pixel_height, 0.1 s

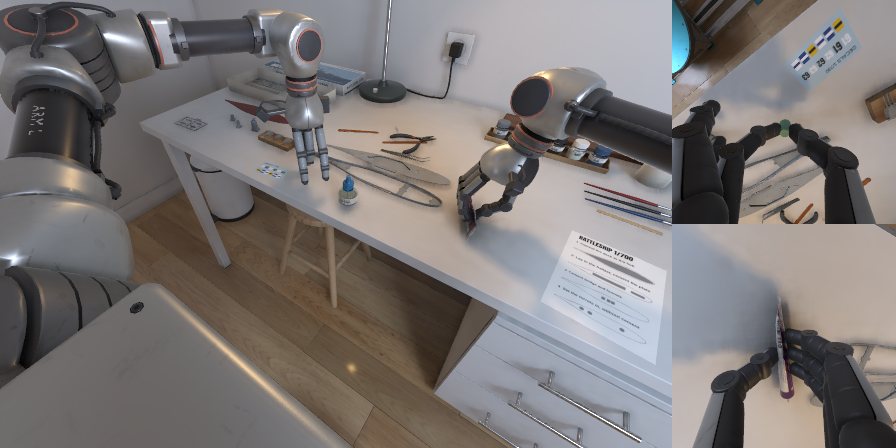R 275 403 435, -25 97 2, -92 -25 29, 6, tips 0 -13 145, 23 9 146, 0 10 146, -23 12 146. L -66 376 587, 0 100 1, -29 -1 96, 6, tips 0 13 144, 23 -78 145, 0 -10 146, -23 -78 145. Camera 426, 0 71 70, 100 0 0

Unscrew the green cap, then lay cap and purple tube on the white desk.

R472209023500500500494t500524488i500488494m500484493r500486494 L307157047500499500494t500486494m500522489r500500500
